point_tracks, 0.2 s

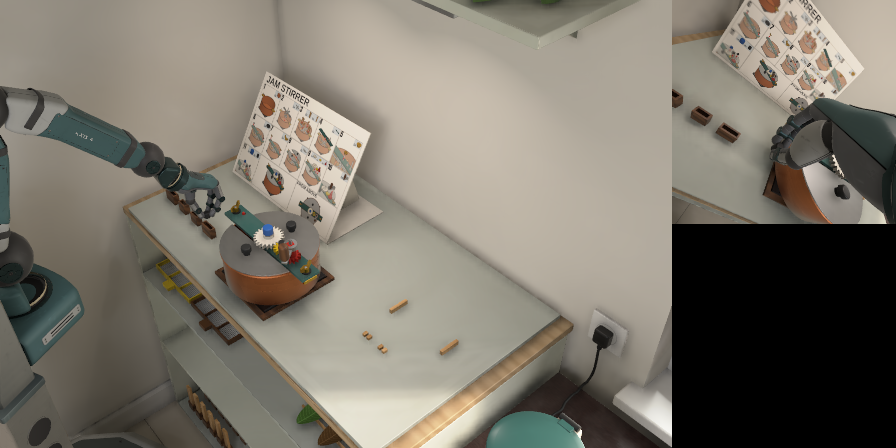R -310 -30 1813, 4 77 64, 83 -38 40, 7, tips 15 35 125, 24 56 126, 6 58 126. Base. Camera 1270, -4 -77 -64
0: (197.1, 169.6, 1.736)
1: (199.7, 212.6, 1.807)
2: (210.0, 208.4, 1.818)
3: (0.015, 0.035, 0.125)
4: (0.024, 0.056, 0.126)
5: (0.006, 0.058, 0.126)
base: (0.000, 0.000, 0.000)

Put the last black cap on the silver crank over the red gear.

0: (214.1, 171.5, 1.692)
1: (217.3, 214.7, 1.766)
2: (225.4, 212.0, 1.772)
3: (0.017, 0.049, 0.120)
4: (0.022, 0.049, 0.124)
5: (0.006, 0.052, 0.123)
